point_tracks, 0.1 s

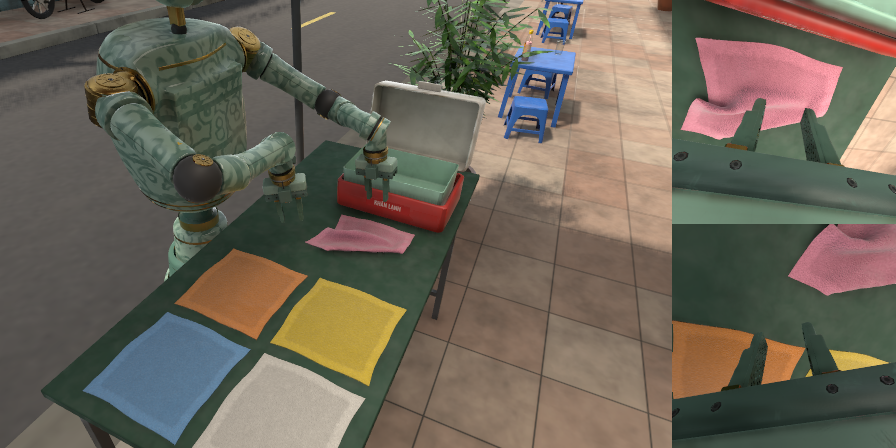R -123 -21 1256, 12 79 61, 99 -13 -2, 40. L 123 -84 1341, 9 83 55, 90 17 -40, 40. Base. Camera 854, 2 -81 -59
0: (282.6, 178.6, 1.183)
1: (280.0, 216.8, 1.257)
2: (301.4, 213.9, 1.256)
10: (374.9, 157.7, 1.275)
11: (386.1, 196.2, 1.329)
12: (367.0, 193.2, 1.353)
base: (0.000, 0.000, 0.000)

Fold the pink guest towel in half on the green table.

0: (288.9, 179.9, 1.194)
1: (284.8, 216.9, 1.270)
2: (305.9, 216.4, 1.263)
10: (371.7, 153.0, 1.281)
11: (381.9, 191.6, 1.336)
12: (363.0, 188.3, 1.359)
